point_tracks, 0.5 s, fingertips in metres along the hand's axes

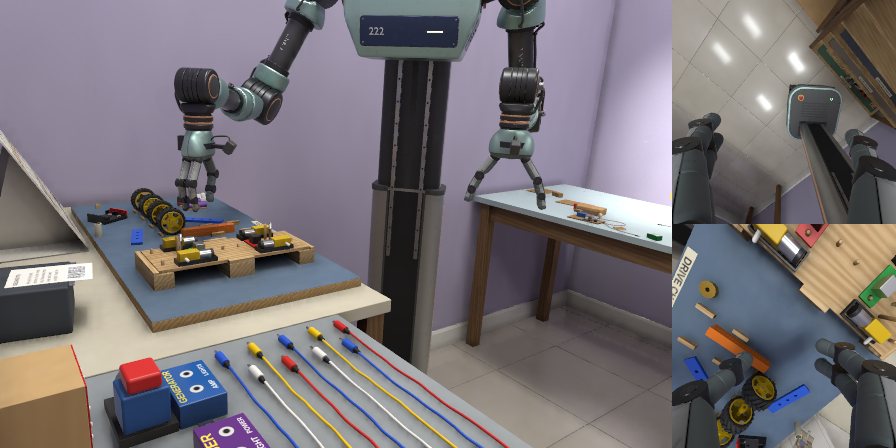R -288 -52 1112, -4 96 27, -25 25 -94, 66, tips 0 -42 146, 12 41 147, -12 41 147. L 363 -55 1122, -4 96 26, -96 -11 25, 126, tips 0 75 145, 12 -74 147, -12 -74 147. Base. Camera 379, 4 -96 -27
0: (198.0, 141.7, 1.080)
1: (209.1, 194.3, 1.153)
2: (189.3, 202.7, 1.072)
3 thumb: (0.000, -0.042, 0.146)
4 index: (0.012, 0.041, 0.147)
5 middle: (-0.012, 0.041, 0.147)
10: (511.1, 141.0, 1.090)
11: (469.1, 194.0, 1.140)
12: (540.1, 200.5, 1.103)
13 thumb: (0.000, 0.075, 0.145)
14 index: (0.012, -0.074, 0.147)
15 middle: (-0.012, -0.074, 0.147)
base: (0.000, 0.000, 0.000)

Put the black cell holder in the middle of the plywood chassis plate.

0: (155.4, 137.8, 1.147)
1: (176.8, 189.6, 1.205)
2: (138.6, 193.1, 1.155)
3 thumb: (0.000, -0.043, 0.146)
4 index: (0.012, 0.042, 0.146)
10: (511.1, 141.0, 1.090)
11: (469.1, 194.0, 1.140)
12: (540.2, 200.5, 1.103)
